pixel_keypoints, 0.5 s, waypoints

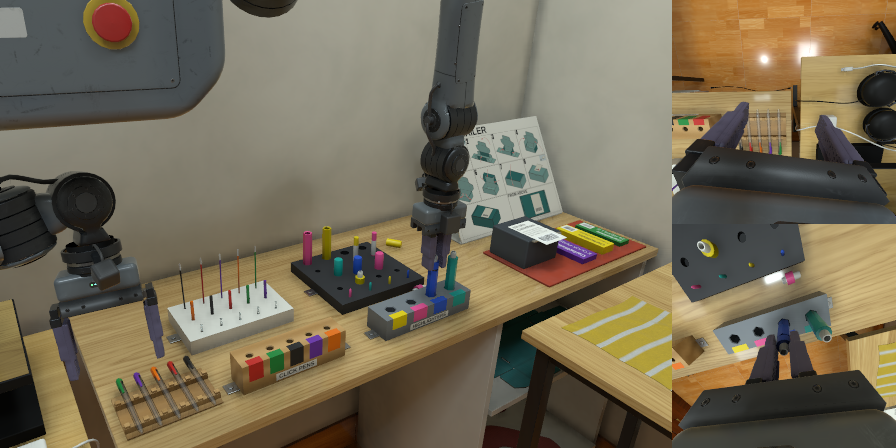R 194 73 1091, -2 92 40, 90 -16 41, 19. L -285 173 719, 13 97 22, -93 19 -32, 94. Base. Camera 624, 2 -91 -40

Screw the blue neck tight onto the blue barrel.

R602470500589550516603557486 L261566500 B500500500
